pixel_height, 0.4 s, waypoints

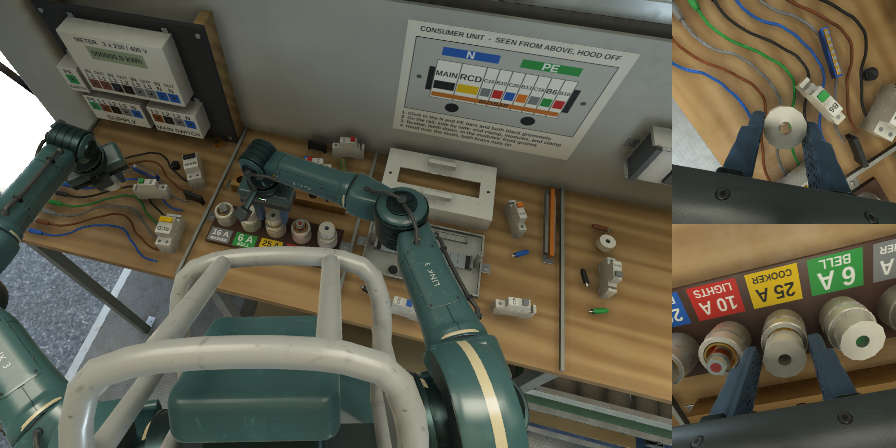R -153 869 535, 0 100 1, -97 0 24, 44. L -505 788 578, -17 94 30, 86 0 51, 35. Base. Camera 943, -1 86 51, 100 1 0

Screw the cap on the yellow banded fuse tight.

R272215074500399499500 L109180155500500500465
